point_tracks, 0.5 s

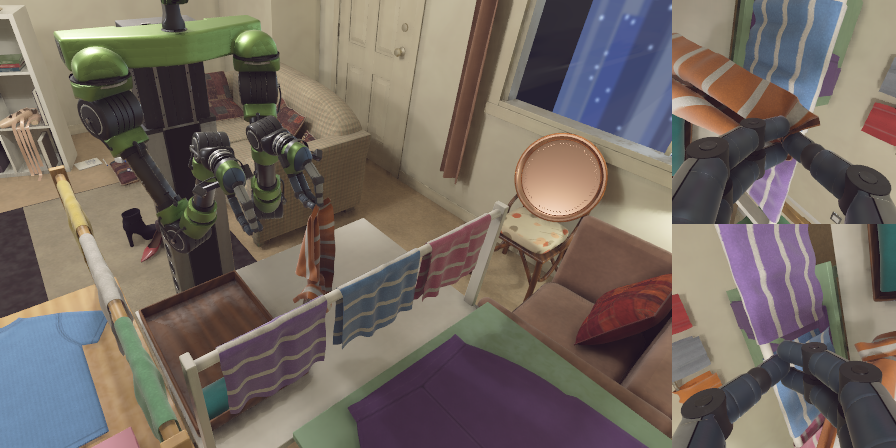R -178 4 911, 43 90 -9, -28 23 93, 0, tips 0 -4 145, 12 4 146, -12 4 146. L -45 -52 995, 43 90 -9, 53 -34 -78, 0, tips 0 7 145, 12 -5 147, -12 -4 147. Base. Camera 1004, 5 -80 -59
0: (229.4, 175.4, 0.922)
1: (252.7, 223.9, 0.902)
2: (251.8, 226.0, 0.920)
3: (0.000, -0.004, 0.145)
4: (0.012, 0.004, 0.146)
5: (-0.012, 0.004, 0.146)
10: (294.1, 155.9, 1.006)
11: (318.0, 199.3, 0.987)
12: (313.8, 202.5, 1.003)
13: (0.000, 0.007, 0.145)
14: (0.012, -0.005, 0.147)
15: (-0.012, -0.004, 0.147)
base: (0.000, 0.000, 0.000)

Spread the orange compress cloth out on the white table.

0: (229.4, 175.4, 0.922)
1: (252.6, 223.9, 0.901)
2: (251.8, 226.0, 0.920)
3: (0.000, -0.002, 0.144)
4: (0.012, 0.002, 0.146)
5: (-0.012, 0.002, 0.146)
10: (294.2, 155.8, 1.006)
11: (317.9, 199.2, 0.987)
12: (313.7, 202.5, 1.003)
13: (0.000, -0.015, 0.133)
14: (0.012, 0.013, 0.138)
15: (-0.012, 0.014, 0.138)
